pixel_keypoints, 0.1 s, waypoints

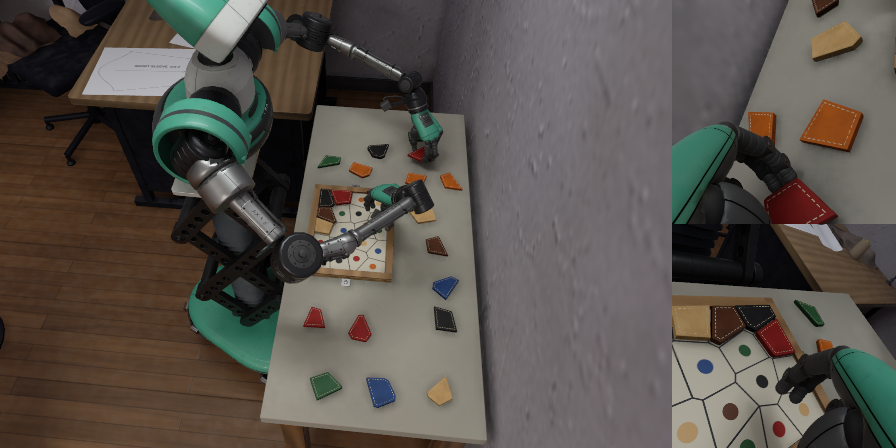R 115 -20 1426, -4 57 82, -53 -71 46, 66, tips 15 6 124, 24 87 126, 7 87 126, -10 41 65, -21 39 60. L 260 -216 1629, 0 61 80, -56 -66 50, 39, tips 15 -18 124, 23 -72 126, 6 -72 125, -10 -40 61, -21 -40 55. Base. Camera 1196, 0 -61 -79

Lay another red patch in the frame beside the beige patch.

R566446500567509495555469503t500501500i500500500m500500500r500500500l500500500 L581353477571391476581403481t501493499i499503499m500503499r500499497l501499498 B501499500
